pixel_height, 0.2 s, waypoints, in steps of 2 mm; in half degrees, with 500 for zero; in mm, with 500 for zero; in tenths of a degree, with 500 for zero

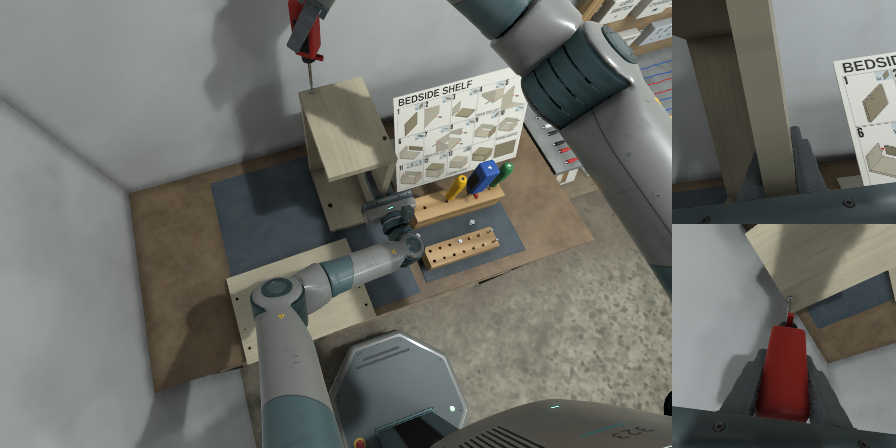R -65 459 547, -42 89 16, -34 1 -94, 42. L 91 779 467, -31 0 95, 95 0 31, 18. Base. Camera 1810, 0 94 35, 100 0 0

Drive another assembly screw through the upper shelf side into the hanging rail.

R299036671500504501490 L368161515500500500482
